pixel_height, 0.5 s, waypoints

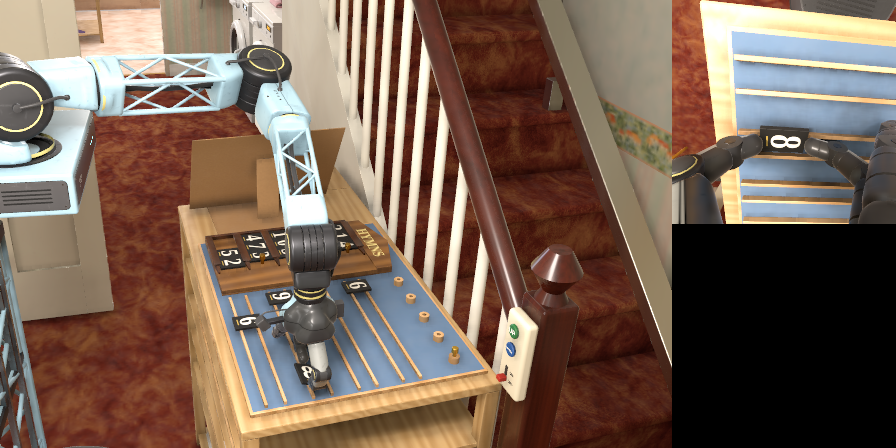R -25 910 1133, 0 100 3, -32 -3 95, 50, tips 0 -38 161, 30 122 159, 0 36 163, -30 125 157. Camera 936, 1 46 89, 100 -3 0

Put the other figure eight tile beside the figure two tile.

R308371024501500500484t500502502i500496503m500493497r500493506
